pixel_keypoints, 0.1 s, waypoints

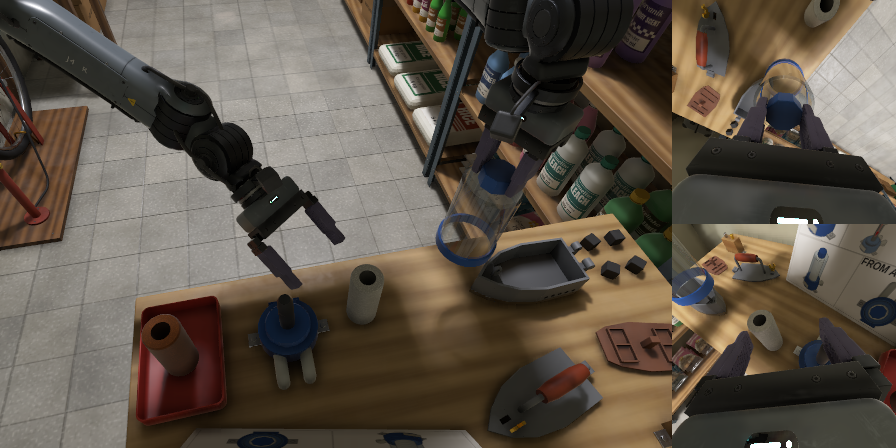R -33 52 630, 64 76 15, -61 61 -50, 94. L 221 -68 556, -4 61 80, -63 -63 45, 46. Base. Camera 710, 4 -61 -79

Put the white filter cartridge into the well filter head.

R453466516524518516481590517 L698310498645405495678441502 B500500500
